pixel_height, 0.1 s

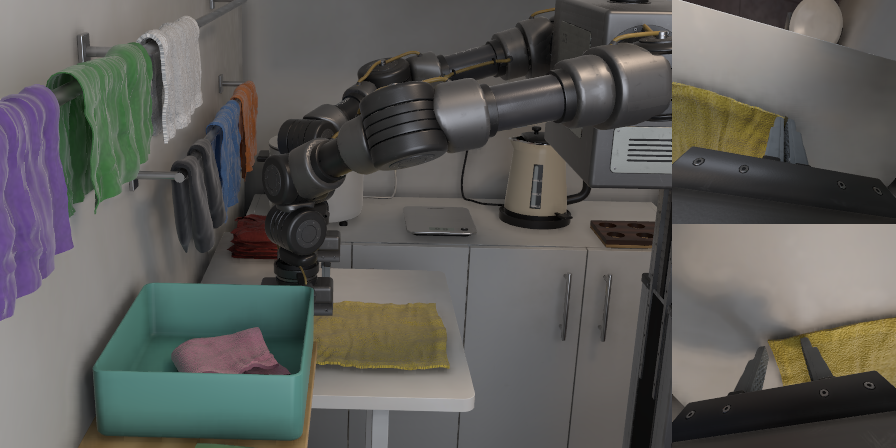R -39 624 1545, 0 100 -6, 100 -1 -2, 46. L -50 627 1319, 2 100 0, -100 2 2, 4. Base. Camera 645, 0 30 95, 100 -1 0

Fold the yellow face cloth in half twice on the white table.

R308297019 L298352018500500500503 B500500500
